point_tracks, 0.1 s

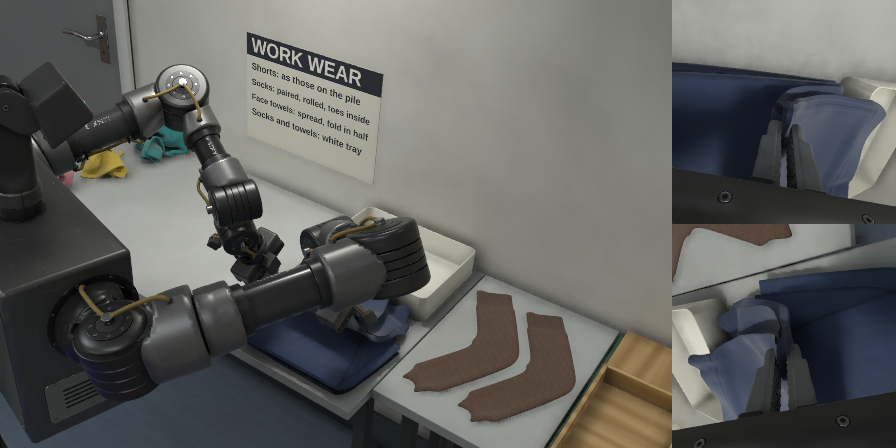R 39 190 1544, 27 50 83, -53 79 -31, 8. L -131 114 1646, 27 50 83, 53 -79 31, 7. Base. Camera 1847, 5 -84 -54
0: (338.7, 293.4, 1.445)
1: (358.3, 313.3, 1.549)
2: (350.9, 325.1, 1.540)
10: (252.2, 250.8, 1.546)
11: (276.0, 272.1, 1.650)
12: (268.9, 282.7, 1.641)
base: (0.000, 0.000, 0.000)

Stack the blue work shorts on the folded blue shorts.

0: (333.2, 302.5, 1.440)
1: (352.8, 322.5, 1.543)
2: (346.2, 333.1, 1.535)
10: (246.7, 259.0, 1.541)
11: (270.7, 280.3, 1.644)
12: (263.9, 290.4, 1.636)
